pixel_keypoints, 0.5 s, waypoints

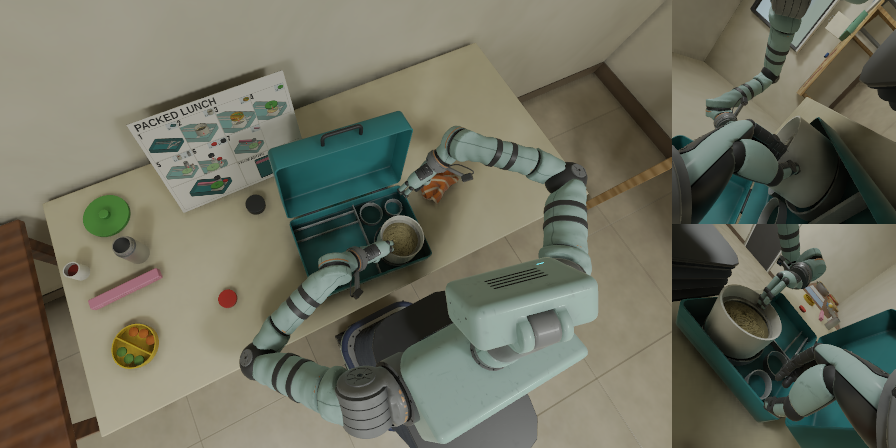R 220 -95 1031, -5 32 95, -89 41 -18, 24, tips 13 21 105, 17 57 106, 3 58 105. L 139 75 992, 33 5 94, -79 56 25, 0, tips 16 -34 104, 18 -45 105, 6 -43 105. Base. Camera 1823, 5 -32 -95

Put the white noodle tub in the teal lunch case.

R585422500581445501567455499t500500500i500500500m500500500 L538542512544542510550537510t500470483i498521489m498510494 B500500500
